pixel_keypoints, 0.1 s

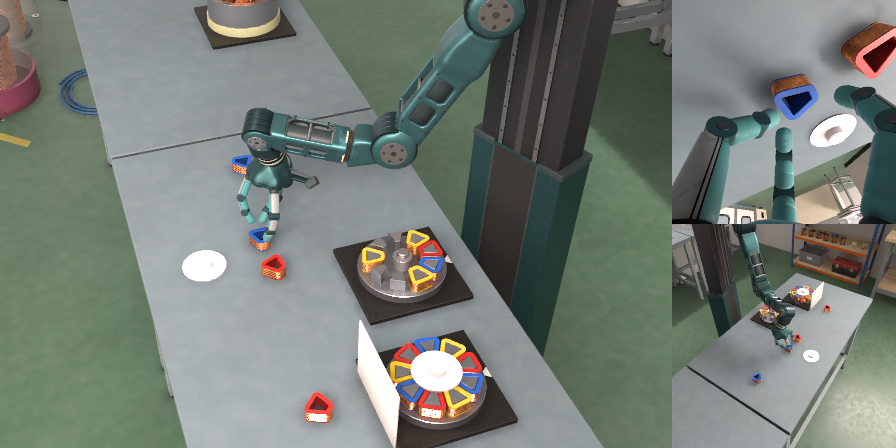R -166 -11 1903, -26 84 47, -58 26 -77, 44, tips 0 -14 153, 54 31 153, -12 7 153. Base. Camera 1296, 0 -75 -66

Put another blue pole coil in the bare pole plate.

R434427506433492507411506505t500500500i500500500m500500500 B500500500
